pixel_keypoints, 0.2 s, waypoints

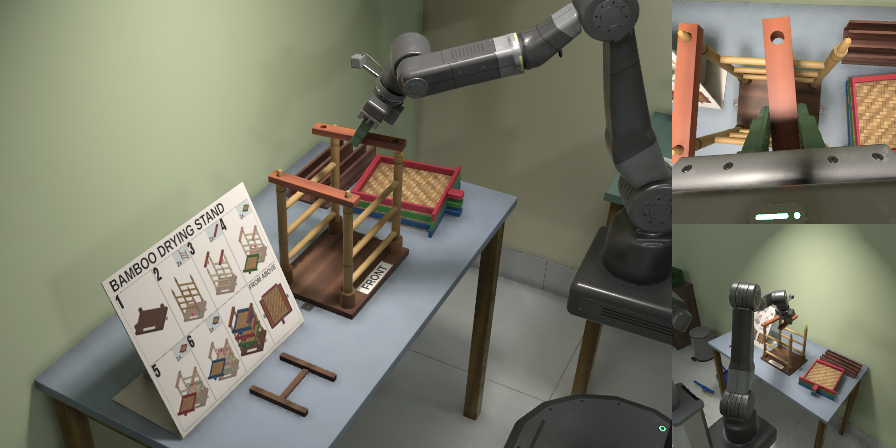R 49 -185 1851, -44 63 64, 37 -52 77, 27. Base. Camera 1253, -1 -82 -57

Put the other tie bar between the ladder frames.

R552298522524359529529354517 B500500500
